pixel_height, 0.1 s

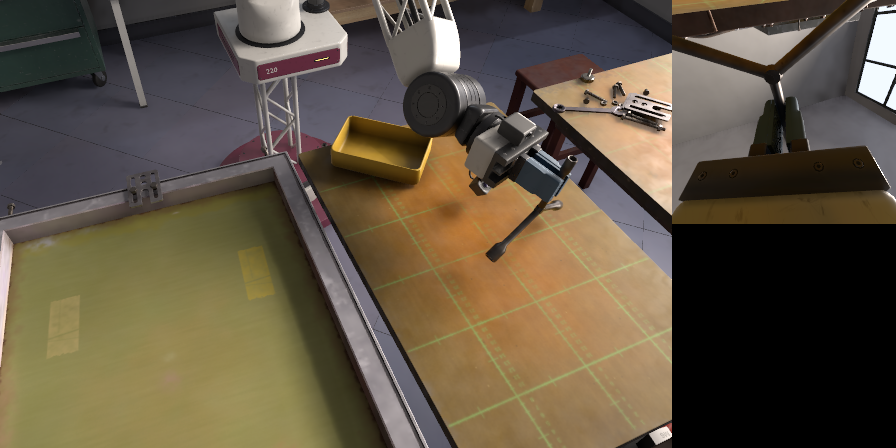R 279 483 491, 65 10 -75, 75 6 66, 8. Camera 602, 0 75 66, 100 0 0

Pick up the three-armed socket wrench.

R549188108504506495492
